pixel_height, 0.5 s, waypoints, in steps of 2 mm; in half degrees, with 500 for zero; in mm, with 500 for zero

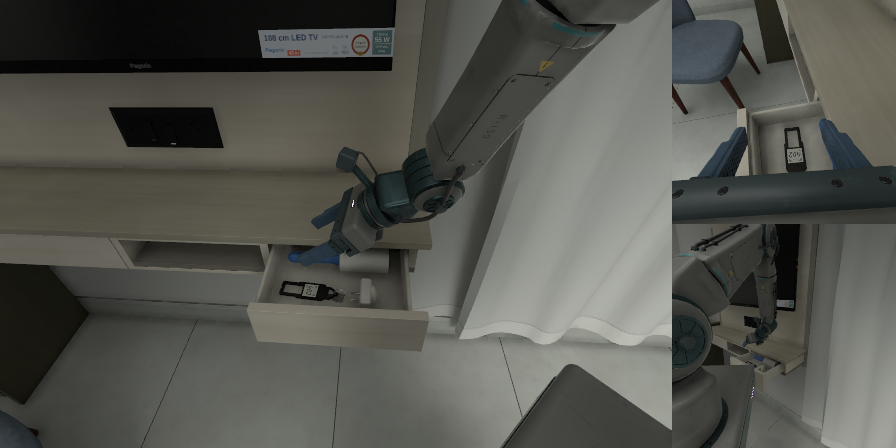R -53 407 422, -77 62 16, 20 0 98, 80. Camera 1229, -2 66 75, 100 4 0

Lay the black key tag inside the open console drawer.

R313238412500500501500
